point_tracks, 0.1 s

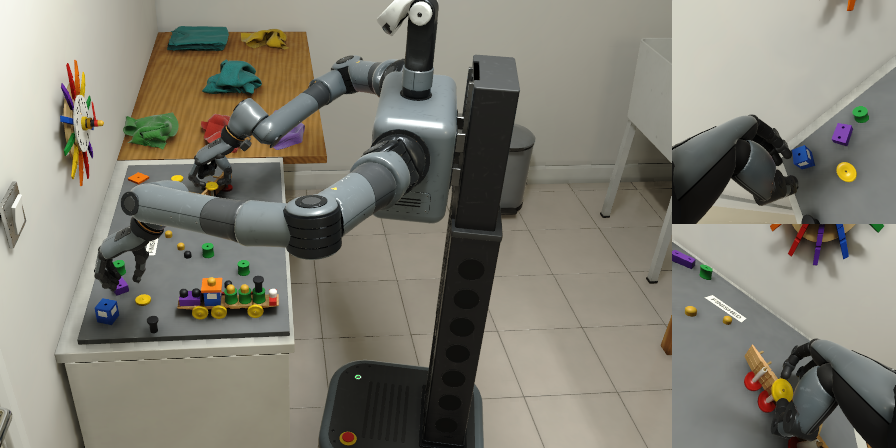R -330 -101 1951, -3 85 52, -100 0 -5, 15, tips 16 24 108, 26 67 109, 6 45 64, -14 42 57. L -431 107 1511, -2 83 55, 100 -1 6, 25, tips 17 -26 123, 25 -67 125, 6 -67 124, -14 -67 121. Base. Camera 1073, 3 -83 -55
0: (207.7, 143.5, 1.888)
1: (217.1, 184.8, 1.952)
2: (203.7, 184.7, 1.950)
3: (0.016, 0.024, 0.108)
4: (0.026, 0.067, 0.109)
5: (0.006, 0.045, 0.064)
6: (-0.014, 0.042, 0.057)
10: (116.6, 226.8, 1.444)
11: (135.9, 275.1, 1.512)
12: (113.8, 275.4, 1.509)
13: (0.017, -0.026, 0.123)
14: (0.025, -0.067, 0.125)
15: (0.006, -0.067, 0.124)
16: (-0.014, -0.067, 0.121)
base: (0.000, 0.000, 0.000)

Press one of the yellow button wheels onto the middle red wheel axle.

0: (207.7, 143.6, 1.889)
1: (214.2, 184.9, 1.952)
2: (206.4, 184.8, 1.951)
3: (0.022, 0.055, 0.092)
4: (0.024, 0.038, 0.090)
6: (-0.014, 0.043, 0.057)
10: (116.3, 226.6, 1.444)
11: (135.6, 274.9, 1.512)
12: (113.6, 275.2, 1.509)
